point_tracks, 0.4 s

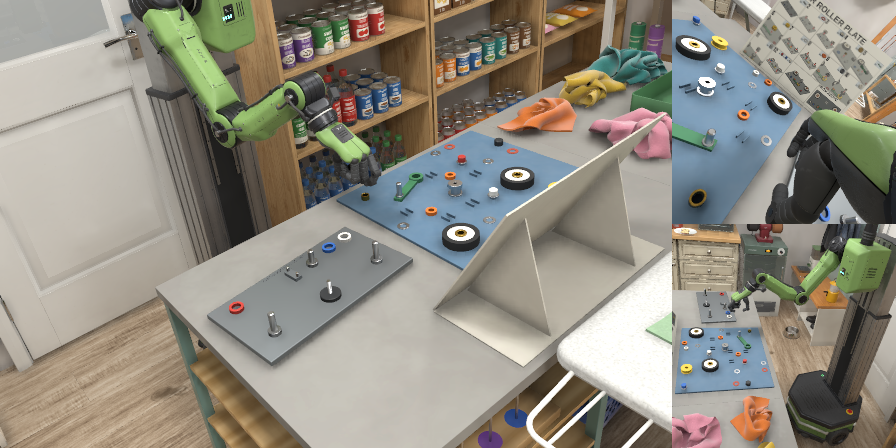R 45 -84 1352, 12 83 55, 74 30 -61, 23, tips 16 20 106, 17 73 108, 6 43 74, -10 40 66. Base. Camera 760, -12 -83 -54
0: (350.5, 131.5, 1.287)
1: (348.6, 180.6, 1.366)
2: (364.2, 186.0, 1.339)
3: (0.016, 0.020, 0.106)
4: (0.017, 0.073, 0.108)
5: (0.006, 0.043, 0.074)
6: (-0.010, 0.040, 0.066)
base: (0.000, 0.000, 0.000)

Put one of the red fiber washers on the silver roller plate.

0: (350.9, 131.3, 1.287)
1: (348.9, 180.5, 1.366)
2: (364.5, 185.9, 1.339)
4: (0.016, 0.074, 0.108)
5: (0.006, 0.043, 0.075)
6: (-0.010, 0.040, 0.067)
base: (0.000, 0.000, 0.239)
